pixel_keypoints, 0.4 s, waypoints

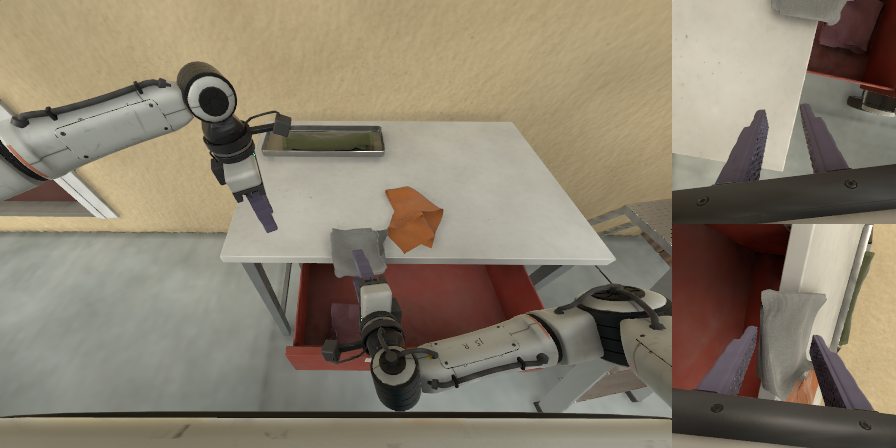R 51 100 583, -12 -42 90, -6 -90 -43, 63. L -142 -13 541, 11 62 78, 34 72 -61, 39. Base. Head 0 52. Camera 1329, 0 -62 -79

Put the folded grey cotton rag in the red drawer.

R533609536521580531520532528 B500500500 E500501
